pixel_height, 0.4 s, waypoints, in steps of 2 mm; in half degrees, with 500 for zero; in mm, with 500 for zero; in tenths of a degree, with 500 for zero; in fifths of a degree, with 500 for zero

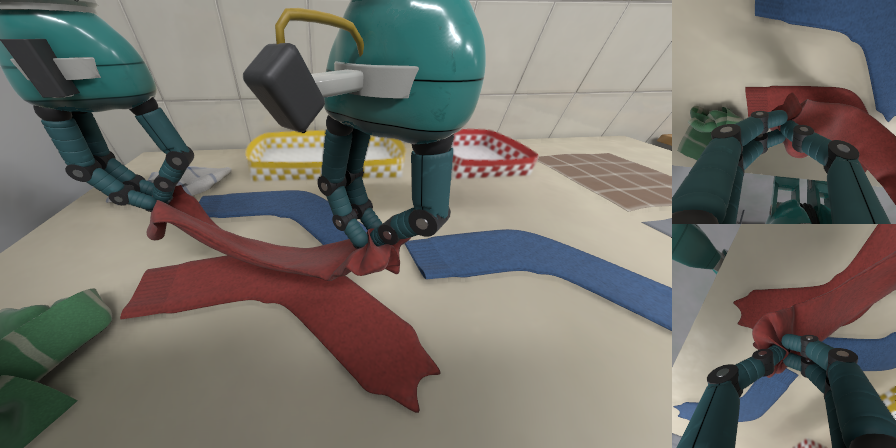R 33 132 148, 1 100 -1, -72 1 70, 0, tips 0 -7 143, 12 6 144, -12 6 145. L -199 134 213, 0 100 0, 98 0 19, 0, tips 0 5 142, 12 -5 144, -12 -5 144. Base. Head 0 40. Camera 1049, 0 64 77, 100 0 0

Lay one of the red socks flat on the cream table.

R368276428501500501500t500520487i500484492m500484492 L178235426t500480488i500516492m500516492 B500500500 E500500
